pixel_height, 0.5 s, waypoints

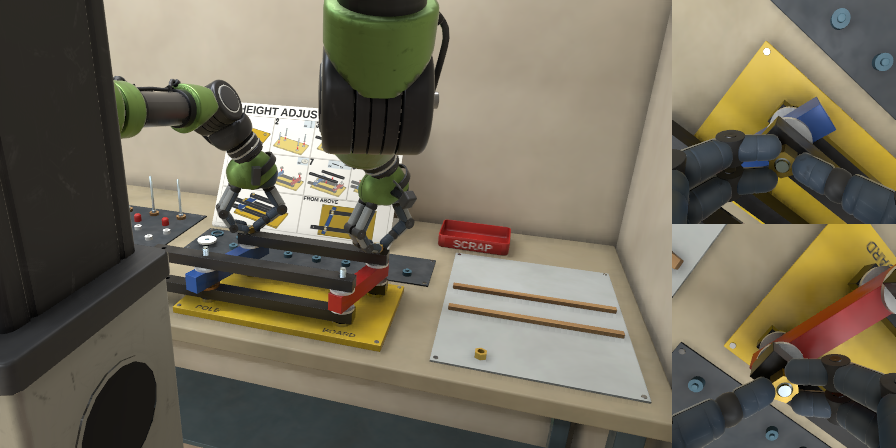R 79 401 874, -6 100 -5, -86 -7 -51, 7, tips 0 -14 128, 12 9 130, -12 11 130. L -151 401 945, -8 100 -3, 94 8 32, 7, tips 0 14 129, 12 -10 130, -12 -11 130. Base. Camera 496, 1 38 93, 100 -2 0

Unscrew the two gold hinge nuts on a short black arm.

R377248096501433500493t500502498i500497499m500497499 L249230096501434499493t500497499i500503499m500502499 B500500500
